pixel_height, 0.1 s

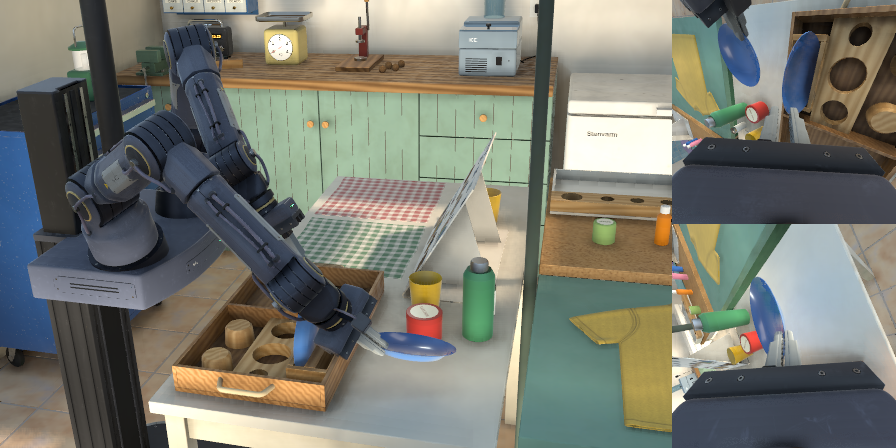R 44 727 1197, 57 74 36, -49 66 -57, 3. L -93 645 1352, 50 85 -16, -82 52 22, 15. Base. Camera 844, -2 38 92, 100 4 0

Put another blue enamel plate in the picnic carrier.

R373325153478481493497 L313257193500500500500 B500500500
